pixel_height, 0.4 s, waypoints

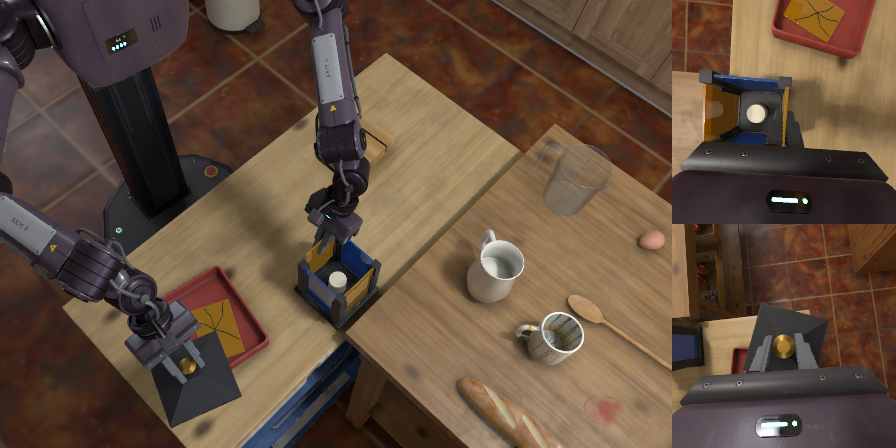R -208 1103 301, 34 87 -35, -71 0 -70, 29. L 21 1196 592, -26 93 -27, -72 0 69, 4. Base. Camera 1353, 4 88 47, 100 -5 0

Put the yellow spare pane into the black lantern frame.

R187367250500500500471 L319251128500500500518 B500500500
